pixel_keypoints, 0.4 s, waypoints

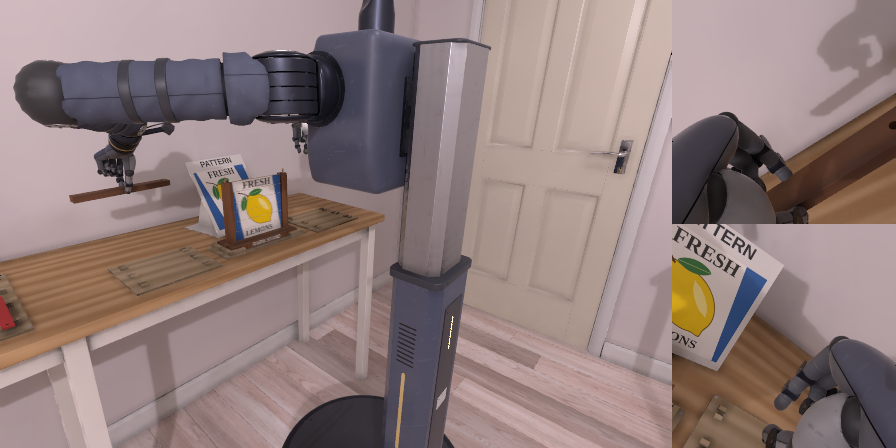R -112 -249 1226, -2 94 35, -73 -25 64, 6, tips 15 32 124, 16 61 125, 6 44 74, -10 40 66, -21 39 59. L -569 -103 988, -14 90 42, 77 36 -53, 13, tips 15 -27 125, 15 -66 126, 6 -44 67, -10 -41 60, -22 -41 54. Base. Camera 435, 2 -95 -33

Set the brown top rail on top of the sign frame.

R480330545483384542478383542t500500500i500500500m500500500r500500500l500500500 L314344498320413500316410493t501494498i501507499m500500500r500500500l500500500 B500500500
